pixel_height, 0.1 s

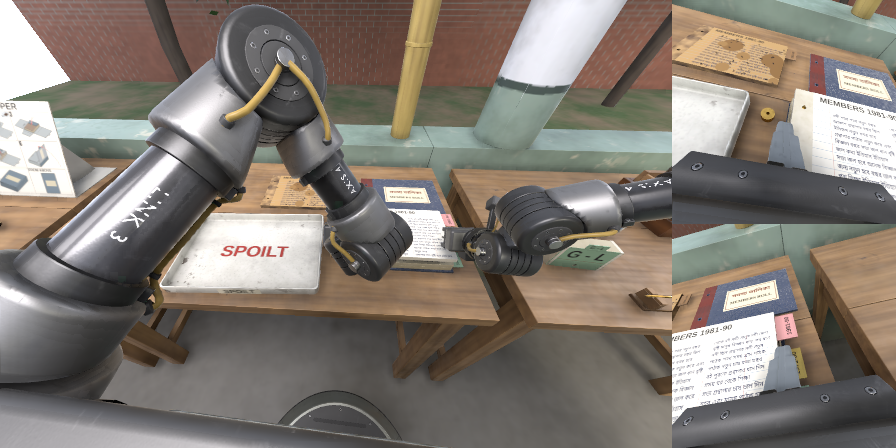R 306 439 398, 6 60 80, 100 -2 -6, 0. L 29 437 413, 1 59 81, 100 2 -3, 0. Base. Head 6 46. Camera 501, 0 72 70, 100 0 0

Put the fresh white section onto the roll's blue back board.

R449230064501498502500 L349227064500502498501 B500500500
